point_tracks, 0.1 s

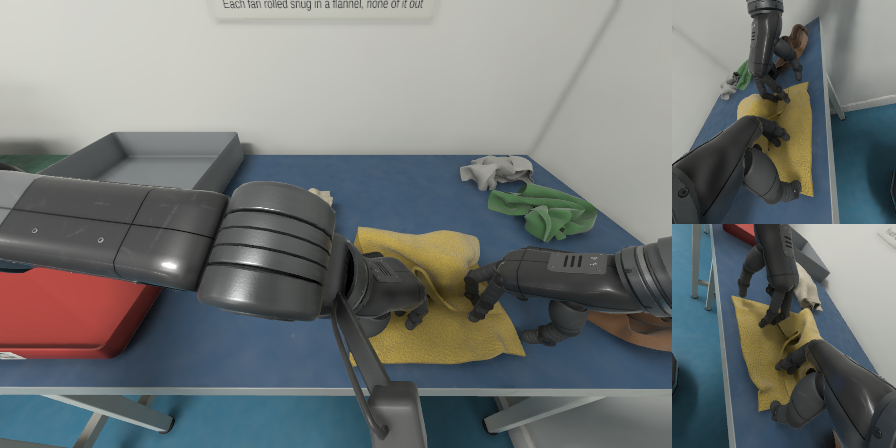R 218 128 314, 0 74 67, -74 -45 50, 47, tips 12 14 122, 27 74 130, 3 78 125, -10 41 63, -22 40 58. L 61 136 307, 1 74 67, -87 34 -36, 62, tips 14 -8 123, 26 -86 127, 5 -85 126, -10 -41 64, -22 -40 58. Base. Head 0 20. Camera 1117, 0 -74 -67
0: (556.9, 262.5, 0.234)
1: (528.5, 336.8, 0.298)
2: (473.7, 303.7, 0.331)
3: (0.012, 0.014, 0.122)
4: (0.027, 0.074, 0.130)
5: (0.003, 0.078, 0.125)
6: (-0.010, 0.041, 0.063)
7: (-0.022, 0.040, 0.058)
10: (398.0, 272.8, 0.226)
11: (355.4, 344.8, 0.292)
12: (406.0, 313.0, 0.322)
13: (0.014, -0.008, 0.123)
14: (0.026, -0.086, 0.127)
15: (0.005, -0.085, 0.126)
16: (-0.010, -0.041, 0.064)
17: (-0.022, -0.040, 0.058)
base: (0.000, 0.000, 0.000)
head: (0.001, 0.348)

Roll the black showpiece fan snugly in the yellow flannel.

0: (556.4, 265.0, 0.233)
1: (530.1, 340.2, 0.296)
2: (471.5, 304.5, 0.331)
3: (0.012, 0.013, 0.122)
4: (0.026, 0.081, 0.128)
5: (0.004, 0.080, 0.125)
6: (-0.010, 0.041, 0.064)
7: (-0.022, 0.040, 0.059)
10: (398.2, 274.7, 0.227)
11: (355.7, 346.3, 0.293)
12: (406.1, 314.3, 0.323)
13: (0.015, -0.008, 0.124)
14: (0.025, -0.085, 0.126)
15: (0.006, -0.085, 0.125)
16: (-0.010, -0.041, 0.066)
17: (-0.022, -0.040, 0.059)
